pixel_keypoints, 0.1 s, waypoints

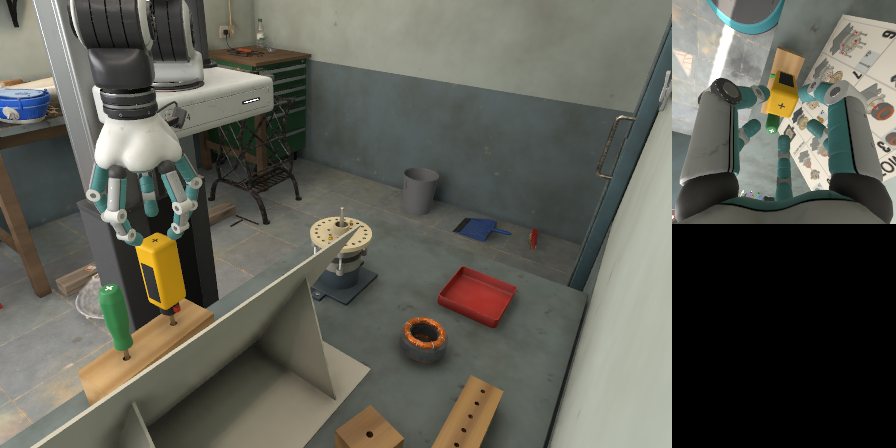R -252 -4 588, -5 87 50, 40 47 -79, 63, tips 0 -40 147, 38 -12 147, 23 32 147, -23 32 147, -38 -13 146. Base. Camera 1408, 4 -87 -50

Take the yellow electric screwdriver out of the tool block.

R303394523317494520321538523t500500500i500500500m500500500r500500500l500500500 B500500500
